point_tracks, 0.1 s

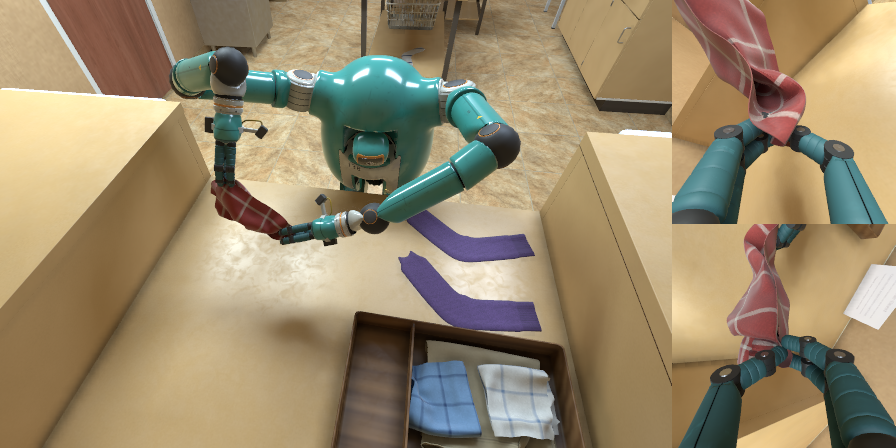R -246 -99 784, -14 92 38, 16 40 -90, 0, tips 0 -4 142, 12 5 145, -12 7 145. L -127 32 882, -92 19 35, 35 -2 94, 0, tips 0 3 143, 12 -5 145, -12 -6 145. Base. Camera 878, -5 -64 -77
0: (226.9, 124.5, 0.739)
1: (226.0, 177.9, 0.793)
2: (224.9, 180.4, 0.775)
3: (0.000, -0.004, 0.142)
4: (0.012, 0.005, 0.145)
5: (-0.012, 0.007, 0.145)
10: (327.9, 226.9, 0.840)
11: (286.6, 235.6, 0.892)
12: (282.8, 236.0, 0.873)
13: (0.000, 0.003, 0.143)
14: (0.012, -0.005, 0.145)
15: (-0.012, -0.006, 0.145)
base: (0.000, 0.000, 0.000)

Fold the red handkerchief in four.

0: (225.6, 123.9, 0.742)
1: (224.7, 177.1, 0.796)
2: (223.5, 179.6, 0.778)
3: (0.000, 0.009, 0.134)
4: (0.012, -0.008, 0.138)
5: (-0.012, -0.005, 0.138)
10: (330.7, 214.5, 0.826)
11: (290.8, 230.7, 0.878)
12: (286.9, 231.4, 0.859)
13: (0.000, -0.012, 0.134)
14: (0.012, 0.009, 0.138)
15: (-0.012, 0.009, 0.138)
